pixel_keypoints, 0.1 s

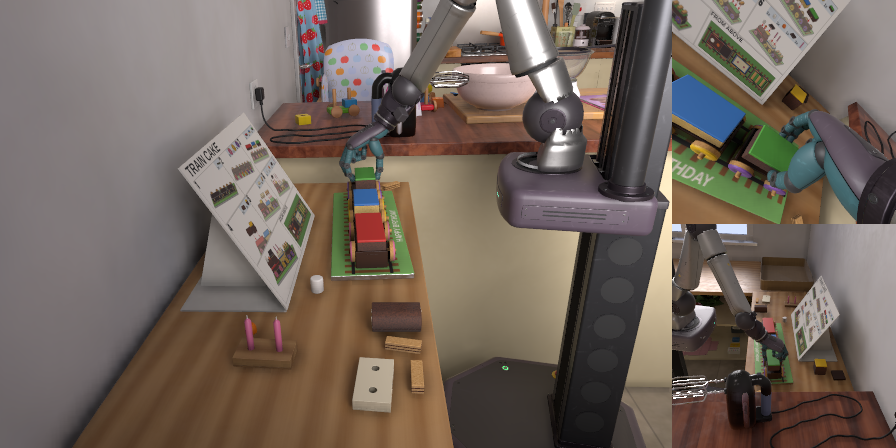R 68 -123 1289, 4 91 41, -100 4 2, 47, tips 15 11 124, 24 73 125, 7 73 125, -10 42 61, -21 40 55. Base. Camera 494, -4 -91 -40

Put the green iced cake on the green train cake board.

R523359498535427501514429501t500504500i500497500m500499500r500499501l501500501 B500500500
